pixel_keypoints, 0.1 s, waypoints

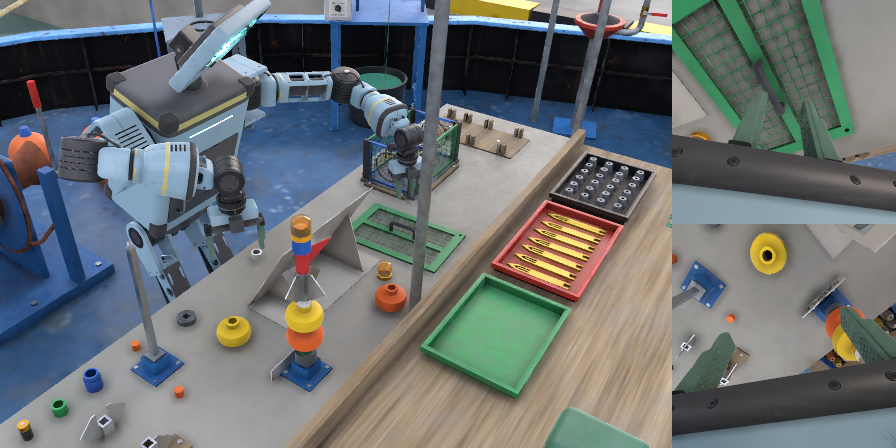R -240 60 1570, 1 81 58, 94 -20 27, 110. L 229 -104 2141, 0 81 58, 95 -19 26, 34. Base. Camera 1300, 0 -82 -58

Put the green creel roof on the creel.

R396474500375544500427527500 L566419503570462506557469500 B500499500
